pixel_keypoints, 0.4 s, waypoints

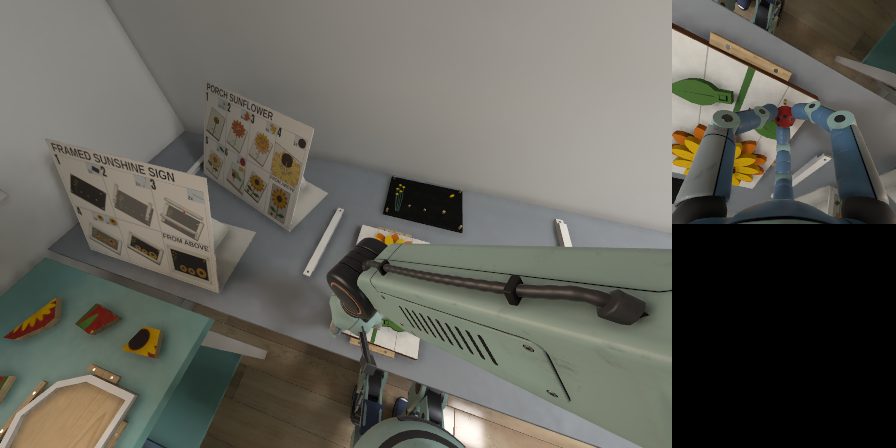R 35 205 486, -1 56 83, -93 -31 20, 20, tips 0 -17 145, 16 10 146, -17 9 146. Base. Camera 574, 0 -56 -83

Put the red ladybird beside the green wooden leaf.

R520625513521647514509641508t500507497i489494495m512494494 B500500500
